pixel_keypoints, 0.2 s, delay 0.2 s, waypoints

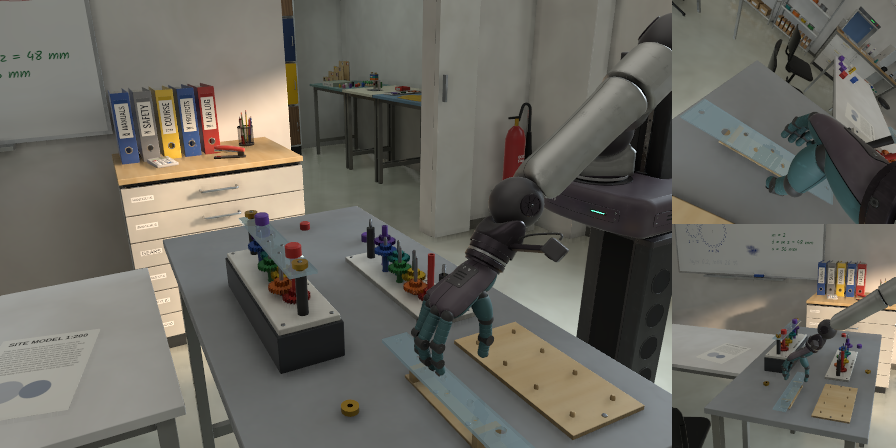R 180 192 765, 8 96 27, -90 18 -39, 65, tips 15 7 124, 21 87 125, 4 87 126, -12 87 122, -28 90 109. Base. Camera 532, -4 -94 -34

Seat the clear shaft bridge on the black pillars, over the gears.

R625609487651711488600739485t500500500i500500500m500500500r500500500l500499500 B500500500
